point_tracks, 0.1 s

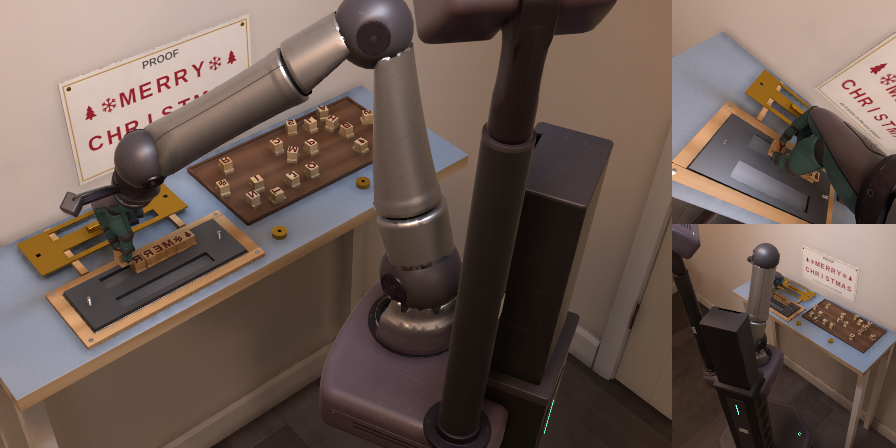R -328 40 1384, 6 81 59, -64 -42 64, 5, tips 17 33 124, 16 61 125, 7 45 63, -10 43 56, -22 42 51. Base. Camera 1013, 2 -75 -66
0: (105.3, 183.6, 1.314)
1: (125.4, 252.3, 1.376)
2: (117.6, 245.3, 1.392)
3: (0.017, 0.033, 0.124)
4: (0.016, 0.061, 0.125)
5: (0.007, 0.045, 0.063)
6: (-0.010, 0.043, 0.056)
7: (-0.022, 0.042, 0.051)
base: (0.000, 0.000, 0.000)

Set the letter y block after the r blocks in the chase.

0: (108.3, 190.5, 1.322)
1: (128.4, 256.6, 1.389)
2: (122.0, 250.8, 1.401)
3: (0.018, 0.048, 0.119)
4: (0.018, 0.046, 0.120)
